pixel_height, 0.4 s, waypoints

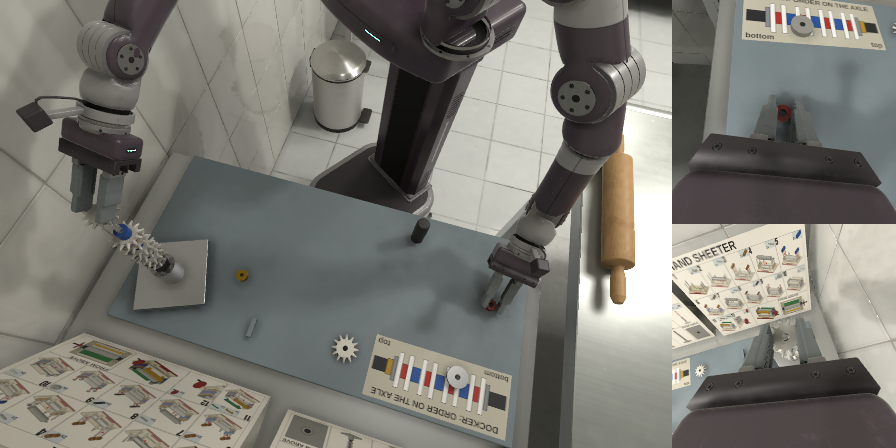R -355 514 266, -31 67 -67, -91 -1 42, 33. L 337 815 197, -34 67 -67, -89 0 45, 22. Base. Camera 849, 1 91 42, 100 -1 0

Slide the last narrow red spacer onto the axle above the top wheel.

R100213316500500500498 L492302034500500500497 B500500500
